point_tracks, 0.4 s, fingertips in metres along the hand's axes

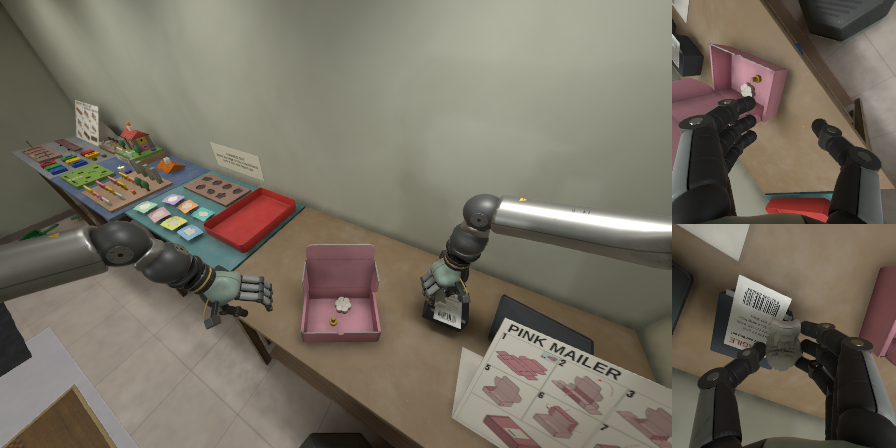R 307 208 671, 1 75 67, -100 4 -4, 38, tips 0 -29 145, 23 26 146, 0 27 147, -23 18 147. L -209 211 578, 49 59 65, -85 49 19, 65, tips 0 42 145, 23 -40 146, 0 -40 146, -23 -41 146. Base. Head 0 41. Camera 738, 0 -75 -66
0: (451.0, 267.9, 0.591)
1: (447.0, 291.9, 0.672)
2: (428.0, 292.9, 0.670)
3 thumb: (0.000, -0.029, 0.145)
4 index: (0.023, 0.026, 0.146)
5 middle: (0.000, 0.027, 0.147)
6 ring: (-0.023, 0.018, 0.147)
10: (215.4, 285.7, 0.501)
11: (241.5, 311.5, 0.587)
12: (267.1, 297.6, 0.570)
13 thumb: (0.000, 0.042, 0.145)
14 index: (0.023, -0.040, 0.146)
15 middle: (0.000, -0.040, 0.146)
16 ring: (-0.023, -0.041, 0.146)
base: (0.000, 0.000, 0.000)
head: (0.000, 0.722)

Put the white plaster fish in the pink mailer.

0: (414.8, 285.6, 0.560)
1: (411.9, 307.7, 0.643)
2: (397.9, 310.7, 0.637)
3 thumb: (0.000, -0.018, 0.142)
4 index: (0.023, 0.021, 0.145)
5 middle: (0.000, 0.020, 0.145)
6 ring: (-0.023, 0.012, 0.145)
10: (215.2, 286.0, 0.501)
11: (241.3, 311.7, 0.586)
12: (267.0, 297.8, 0.570)
15 middle: (0.000, -0.041, 0.146)
head: (0.000, 0.724)
